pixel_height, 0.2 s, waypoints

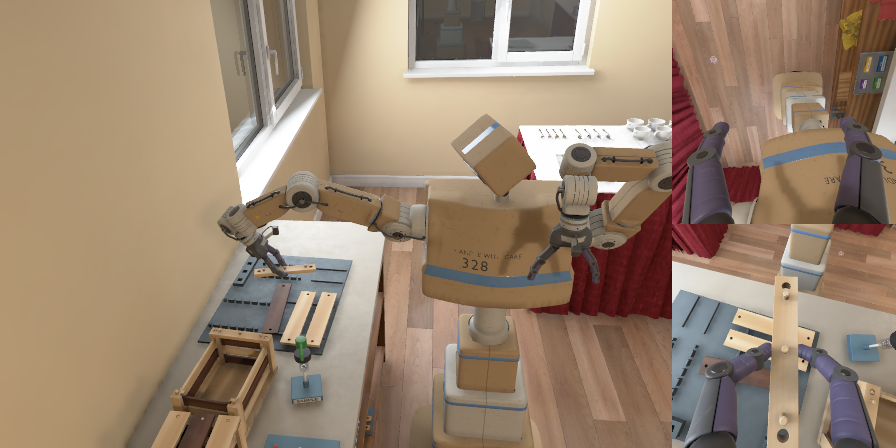R -226 1013 1468, 57 82 4, 6 0 -100, 23, tips 0 -19 145, 0 20 146. L 504 832 1116, 0 100 0, -99 0 17, 126, tips 0 75 146, 0 -74 147. Base. Camera 1271, -3 50 86, 100 6 0

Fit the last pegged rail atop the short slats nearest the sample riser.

R275275264499524500486t500528485i500459477 L563276438500500500500 B500500500
